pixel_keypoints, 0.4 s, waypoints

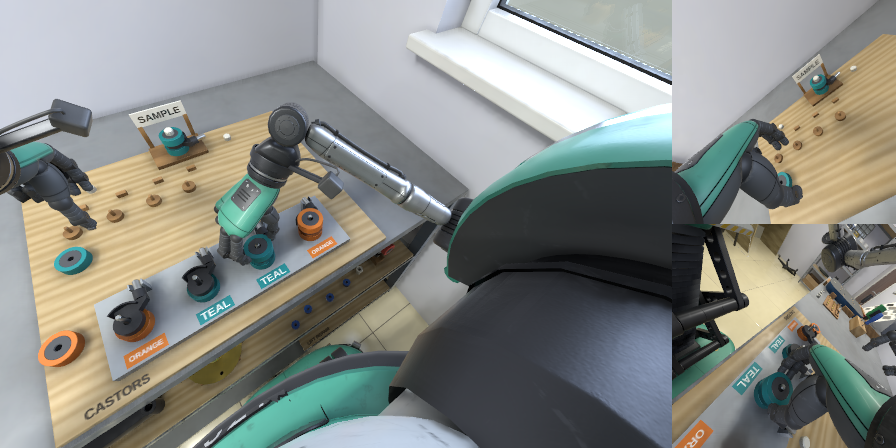R -141 39 469, -9 55 83, -69 57 -44, 42, tips 15 16 124, 24 74 125, 6 73 125, -10 42 56, -22 42 51. L -379 -31 394, -7 54 84, 57 71 -41, 63, tips 15 -8 124, 24 -85 125, 7 -86 126, -10 -40 66, -21 -39 59. Base. Camera 498, 7 -55 -84

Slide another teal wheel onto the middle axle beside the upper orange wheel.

R406469495431518490409543502t500500500i500500500r500500500l500500500 L157386472241511478238454481t500499500i500501500m499501500r500500500l500499499 B500500500
